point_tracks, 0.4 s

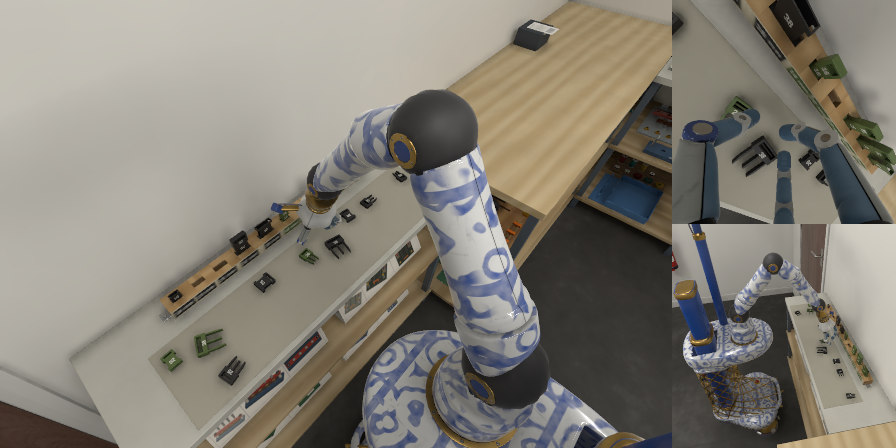R -63 4 941, -17 35 92, 43 -82 39, 38, tips 0 -39 146, 2 1 143, -34 20 147. Base. Camera 793, -2 -64 -77
0: (316.4, 206.3, 0.830)
1: (305.1, 234.0, 0.930)
2: (315.4, 215.4, 0.952)
3: (0.000, -0.039, 0.146)
4: (0.002, 0.001, 0.143)
5: (-0.034, 0.020, 0.147)
base: (0.000, 0.000, 0.000)

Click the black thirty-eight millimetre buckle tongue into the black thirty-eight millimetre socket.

0: (319.4, 193.3, 0.870)
1: (318.6, 234.2, 0.944)
2: (328.8, 218.6, 0.977)
4: (0.002, 0.002, 0.143)
